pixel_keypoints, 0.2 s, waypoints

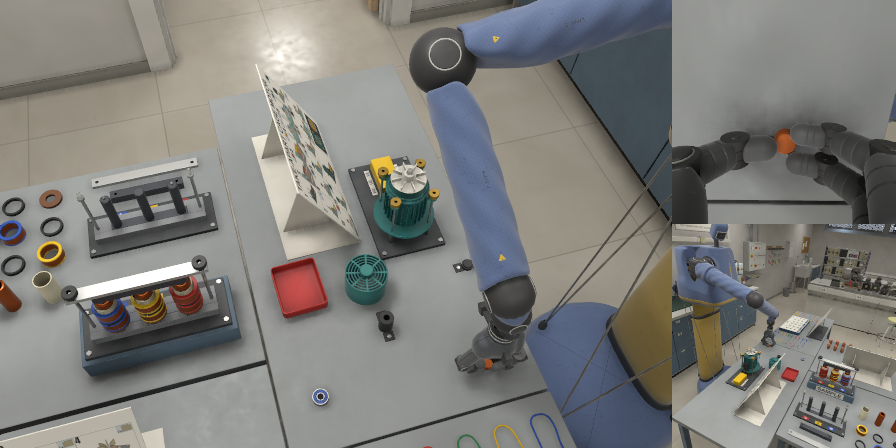R 337 313 1411, 3 55 83, 97 -23 11, 9, tips 0 -18 156, 15 15 158, -15 13 158. Base. Camera 1357, 0 -56 -83

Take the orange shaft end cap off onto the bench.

R658678504641712504656706504t500496501i500503501m500504501 B500500500
